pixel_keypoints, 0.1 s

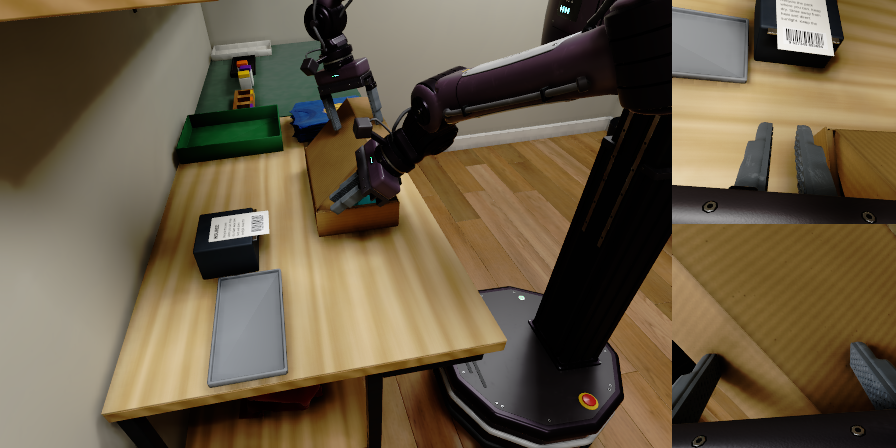R 45 -225 869, 31 83 45, -79 -3 61, 100. L 4 -40 722, -68 52 52, -6 -74 66, 17. Base. Camera 548, -6 -78 -62

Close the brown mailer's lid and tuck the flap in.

R503263501541341503499350499 L516402492475452504475471512 B500500500
